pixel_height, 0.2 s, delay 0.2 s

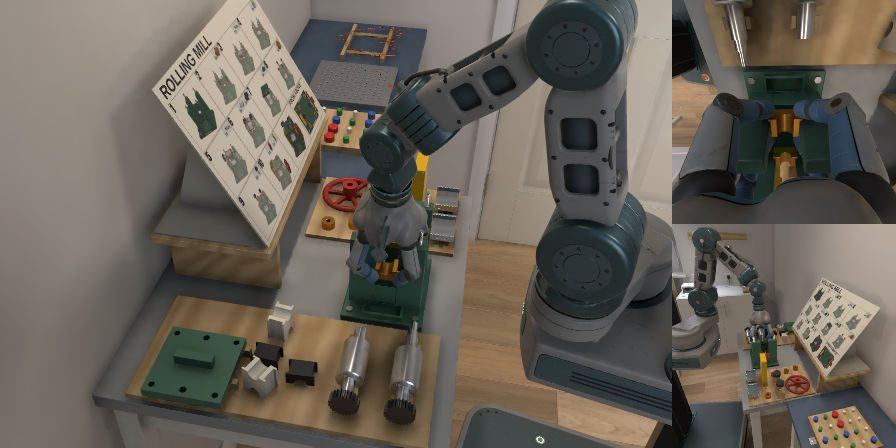R 87 760 822, 3 99 13, -54 -9 84, 41, tips 0 -29 157, 30 0 157, 0 31 156, -31 0 157. Base. Camera 849, 0 63 77, 100 0 0

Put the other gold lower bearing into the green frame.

R387265088500500500501t500499500i501500500m500501500r499500500 B500500500
